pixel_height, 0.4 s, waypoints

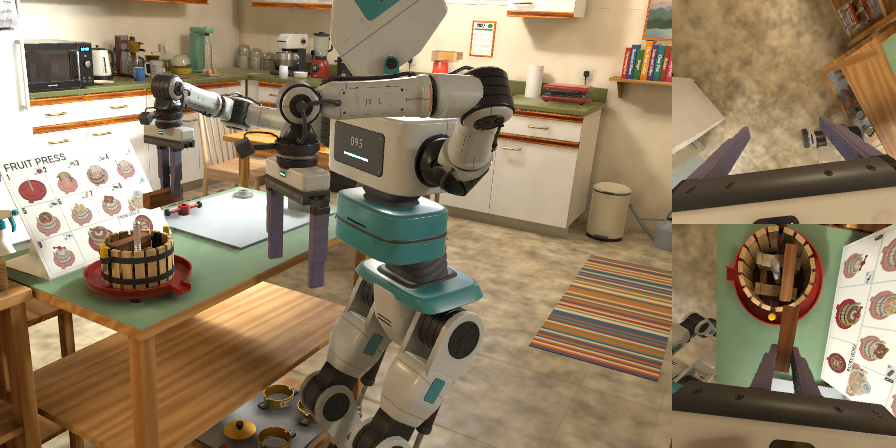R -399 441 1594, 0 100 -1, -85 0 53, 25. L -51 386 984, 0 100 0, -52 0 85, 128. Base. Camera 630, 1 30 95, 100 -4 0

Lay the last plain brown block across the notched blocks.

R153207187500498501475 L294263244500500500500 B500500500
